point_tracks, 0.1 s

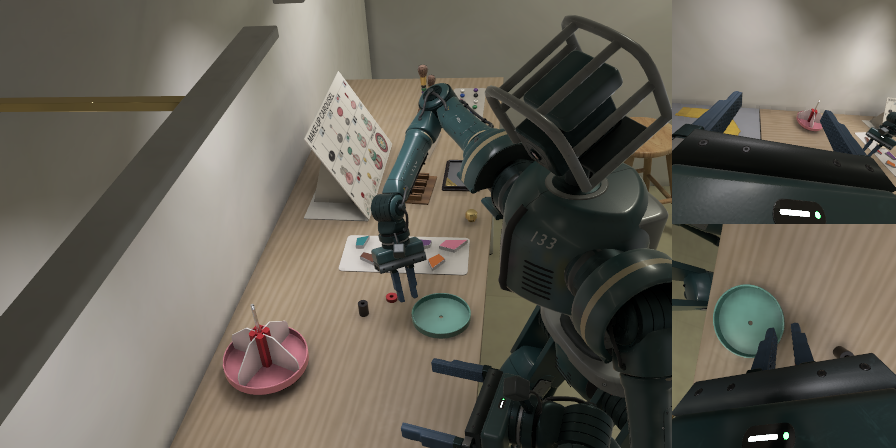R 162 160 1609, 23 94 25, -94 28 -18, 21. L 125 239 973, -89 -11 45, 43 -57 70, 110. Base. Camera 1171, -12 -80 -59
0: (395.4, 244.1, 1.579)
1: (414.6, 290.6, 1.613)
2: (397.9, 295.9, 1.605)
10: (512.4, 417.3, 0.919)
11: (440.7, 363.2, 1.018)
12: (408.6, 433.6, 0.927)
base: (0.000, 0.000, 0.000)

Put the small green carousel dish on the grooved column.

0: (399.5, 258.6, 1.587)
1: (418.6, 304.6, 1.620)
2: (402.1, 309.9, 1.613)
10: (512.1, 417.4, 0.919)
11: (440.4, 363.3, 1.018)
12: (408.3, 433.8, 0.927)
